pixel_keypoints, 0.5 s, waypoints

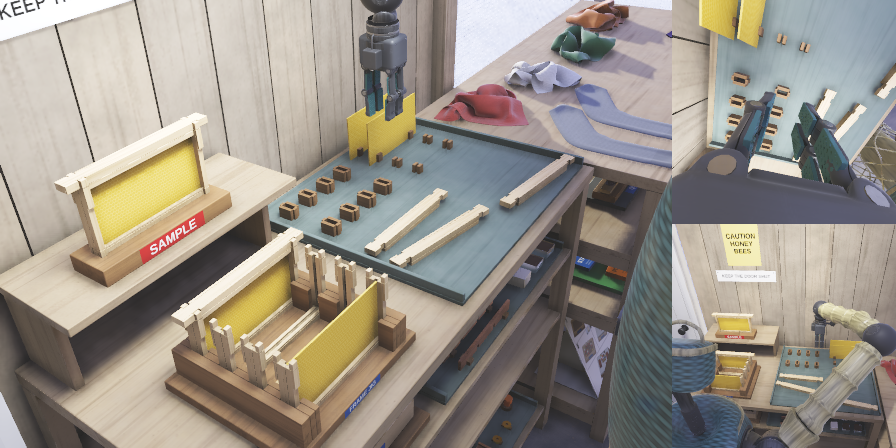R 98 -239 1358, 6 84 54, 80 28 -52, 34. Base. Camera 1614, -5 -84 -55

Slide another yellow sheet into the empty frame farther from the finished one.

R556206610546281605566288607 B500500500
